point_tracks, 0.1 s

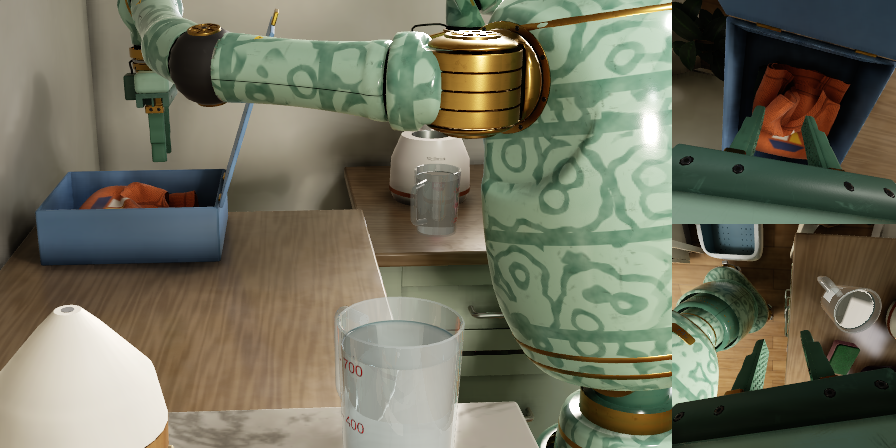R 197 -149 1481, 0 95 30, -33 -28 90, 40. L -259 -111 1421, 2 95 30, 5 30 -95, 45. Base. Camera 460, 0 -95 -31
0: (464.7, 48.7, 1.445)
1: (470.5, 130.5, 1.454)
2: (453.3, 123.1, 1.508)
10: (154.3, 67.5, 1.385)
11: (158.0, 153.4, 1.390)
12: (163.2, 143.5, 1.452)
base: (0.000, 0.000, 0.000)

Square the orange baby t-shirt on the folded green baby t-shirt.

0: (464.9, 48.6, 1.445)
1: (470.6, 130.5, 1.454)
2: (453.4, 123.1, 1.508)
10: (154.6, 67.6, 1.387)
11: (154.8, 153.4, 1.392)
12: (165.5, 143.3, 1.455)
